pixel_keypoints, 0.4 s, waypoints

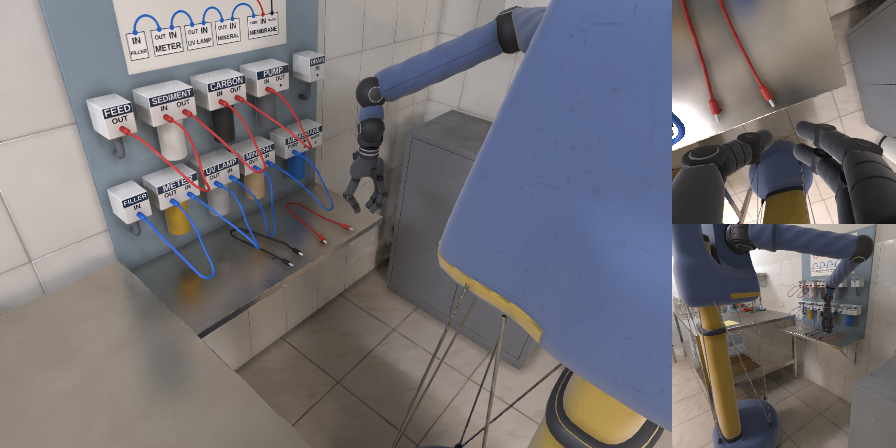R 90 -57 1436, -4 83 55, 92 -18 34, 25, tips 0 -25 177, 15 23 178, -15 23 178. Base. Camera 1644, 4 -82 -57

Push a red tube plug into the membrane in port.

R513438534506490527515480541t500499500i500500500m500500500 B500500500
